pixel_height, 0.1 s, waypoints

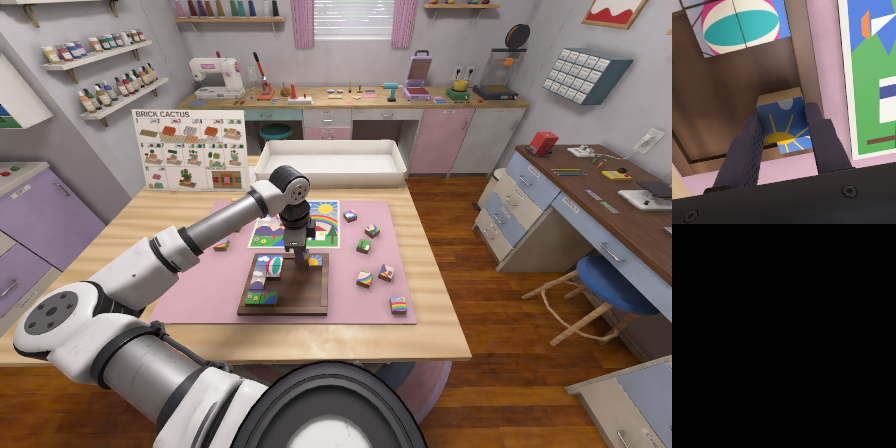R -94 505 394, 0 100 1, 0 -1 100, 35. Base. Camera 581, 0 71 71, 100 0 0

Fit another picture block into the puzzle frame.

R301253068500500500495 B500500500
